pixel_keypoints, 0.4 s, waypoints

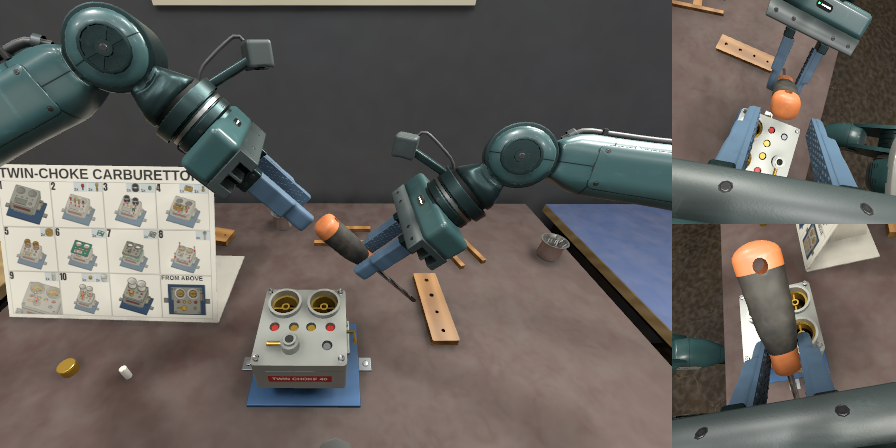R 38 47 401, -71 56 43, 0 -61 79, 26. L -43 -20 350, 67 59 45, 14 50 -86, 45. Base. Head 0 37. Camera 519, 0 -80 -60

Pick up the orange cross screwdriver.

R605472500528559526527542475 L429426592507541587500500574 B500500500
